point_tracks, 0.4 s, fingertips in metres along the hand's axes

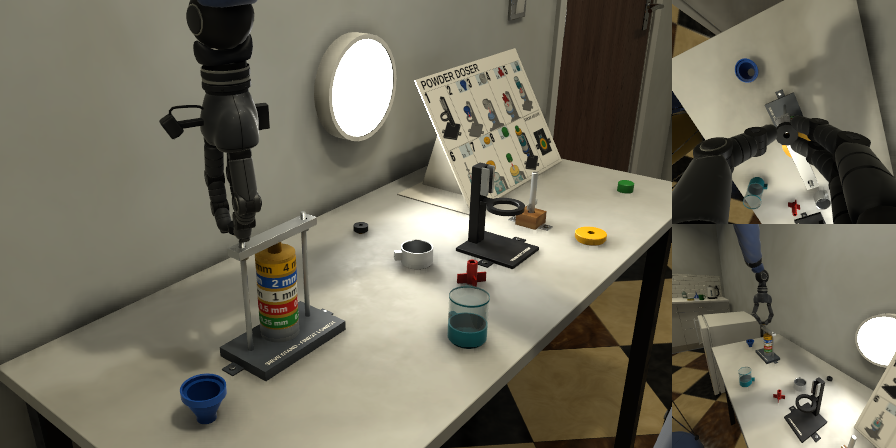R -129 -4 953, 2 91 41, -38 -37 85, 16, tips 0 -19 175, 15 18 177, -15 20 178. Base. Camera 604, -2 -91 -41
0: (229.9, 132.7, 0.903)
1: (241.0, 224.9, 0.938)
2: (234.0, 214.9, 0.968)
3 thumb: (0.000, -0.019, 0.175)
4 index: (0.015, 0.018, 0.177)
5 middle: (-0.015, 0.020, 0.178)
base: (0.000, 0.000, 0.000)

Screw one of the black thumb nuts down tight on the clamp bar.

0: (229.7, 139.2, 0.907)
1: (236.1, 228.8, 0.948)
2: (237.6, 222.2, 0.967)
3 thumb: (0.000, -0.003, 0.168)
4 index: (0.015, 0.005, 0.172)
5 middle: (-0.015, 0.005, 0.172)
